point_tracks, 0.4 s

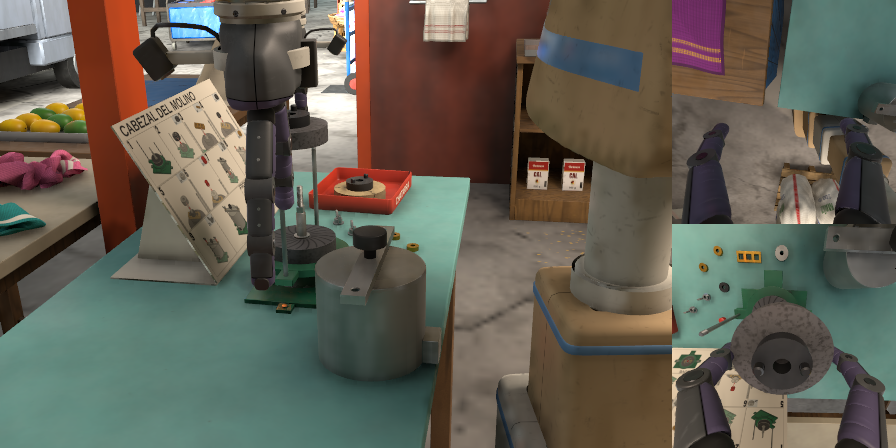R -68 -142 1105, 3 93 35, -22 35 -91, 102, tips 0 -62 146, 0 57 146. L -45 1 544, 3 93 36, 3 -36 93, 126, tips 0 75 146, 0 -74 147. Base. Camera 522, -3 -93 -36
0: (285.6, 46.2, 1.063)
1: (300.7, 118.8, 1.161)
2: (277.7, 138.1, 1.049)
3: (0.000, -0.062, 0.146)
4: (0.000, 0.057, 0.146)
10: (262.2, 59.8, 0.501)
11: (282.6, 192.9, 0.612)
12: (261.4, 266.0, 0.476)
13: (0.000, 0.075, 0.146)
14: (0.000, -0.074, 0.147)
base: (0.000, 0.000, 0.000)

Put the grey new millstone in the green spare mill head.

0: (292.6, 85.4, 1.110)
1: (305.4, 153.3, 1.201)
2: (286.5, 172.4, 1.103)
3: (0.000, -0.018, 0.143)
4: (0.000, -0.007, 0.130)
10: (262.8, 58.2, 0.503)
11: (283.0, 191.3, 0.614)
12: (261.9, 263.2, 0.478)
